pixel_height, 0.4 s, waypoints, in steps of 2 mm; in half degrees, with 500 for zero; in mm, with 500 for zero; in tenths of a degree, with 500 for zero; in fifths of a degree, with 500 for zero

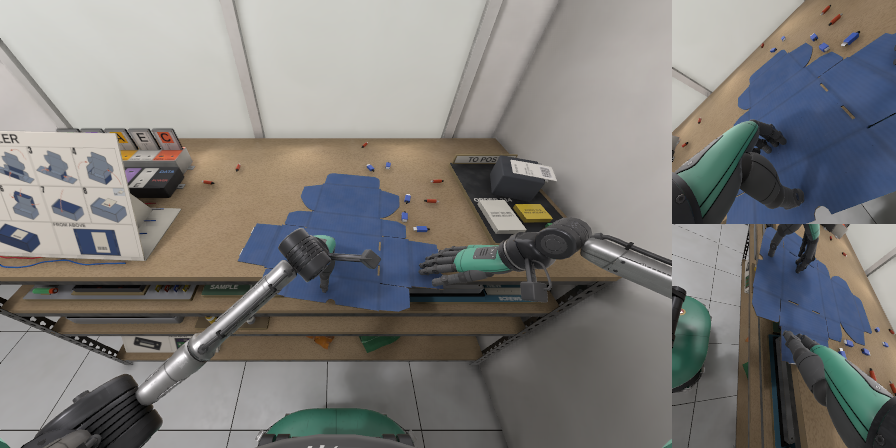R 292 500 263, 18 98 -12, -80 22 56, 29, tips 56 104 75, 27 144 97, 3 152 104, -18 145 97, -40 123 85. L -22 496 311, 1 100 -4, -8 -4 -100, 73, tips 15 -4 125, 21 -90 126, 5 -95 125, -12 -90 122, -28 -91 108. Base. Head 0 42. Camera 1335, 0 73 68, 100 0 0

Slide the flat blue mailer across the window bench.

R467290415497491497485t500500500i500500500m502489510r500500501l500499501 L326280416496492501484t500500500i499502500m499512501r500500500l500500501 B500500500
